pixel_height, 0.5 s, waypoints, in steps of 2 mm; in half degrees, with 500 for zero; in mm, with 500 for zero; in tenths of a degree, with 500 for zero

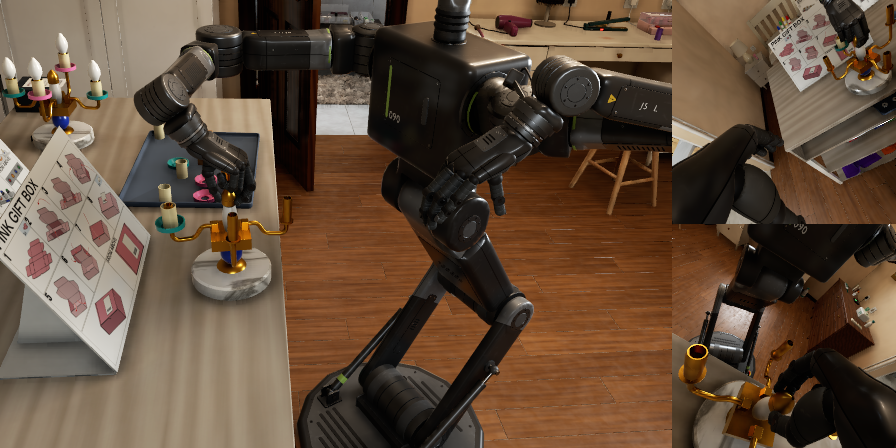R -172 603 1064, 0 100 1, 100 0 4, 20, tips 15 29 124, 24 64 125, 6 65 125, -10 40 63, -21 39 56. L 213 469 815, 0 100 0, 97 0 23, 96, tips 15 12 123, 21 -106 124, 4 -106 125, -13 -107 122, -28 -104 102. Base. Camera 1652, 3 52 85, 100 -5 0

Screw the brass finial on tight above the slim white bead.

R228195524499612501485t500510498i500496499m500495498r500501495l500501496 L463210592 B500500500
